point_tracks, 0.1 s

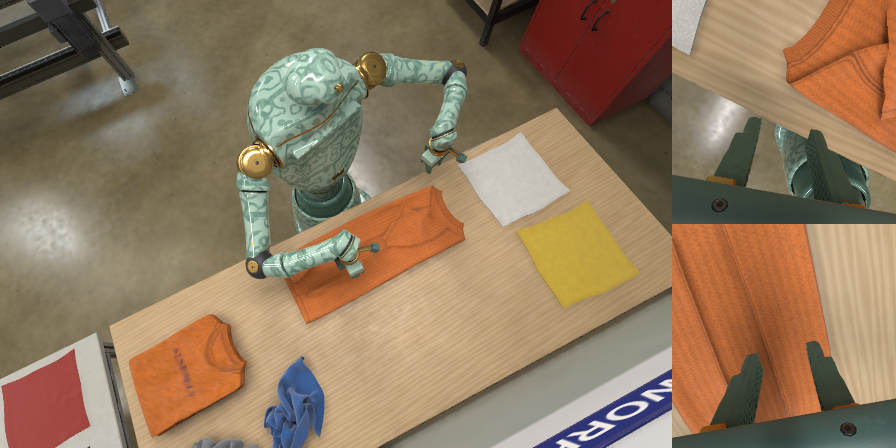R 57 149 1277, 15 42 89, 43 79 -44, 40. L 355 -210 1387, 10 35 93, -74 65 -16, 40. Base. Camera 2189, -9 -36 -93
0: (347.7, 255.0, 1.170)
1: (348.0, 260.1, 1.290)
2: (356.0, 275.0, 1.264)
10: (437.5, 147.7, 1.275)
11: (426.7, 170.5, 1.382)
12: (438.4, 160.2, 1.392)
base: (0.000, 0.000, 0.000)

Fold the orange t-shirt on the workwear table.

0: (347.5, 255.0, 1.170)
1: (347.9, 260.1, 1.290)
2: (355.9, 275.0, 1.264)
10: (437.4, 147.7, 1.275)
11: (426.6, 170.5, 1.382)
12: (438.3, 160.2, 1.391)
base: (0.010, 0.008, 0.116)
